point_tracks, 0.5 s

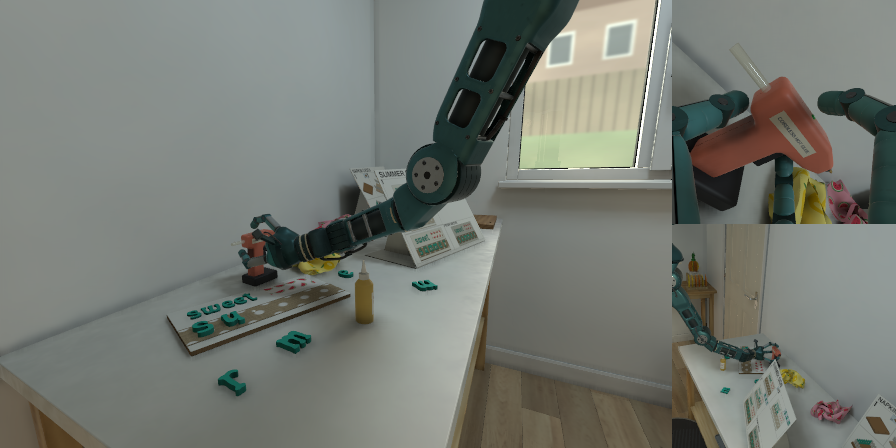R -200 45 794, -76 -10 65, 56 -60 57, 67, tips 0 -42 151, 35 20 150, -37 21 151. Base. Camera 287, -3 -98 -19
0: (286.4, 248.3, 0.717)
1: (242.2, 252.4, 0.770)
2: (266.8, 230.4, 0.819)
3: (0.000, -0.042, 0.151)
4: (0.035, 0.020, 0.150)
5: (-0.037, 0.021, 0.151)
base: (0.000, 0.000, 0.000)

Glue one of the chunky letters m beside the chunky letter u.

0: (291.4, 249.5, 0.705)
1: (245.9, 253.8, 0.758)
2: (271.0, 231.1, 0.808)
3: (0.000, -0.043, 0.151)
4: (0.036, 0.021, 0.150)
5: (-0.037, 0.022, 0.151)
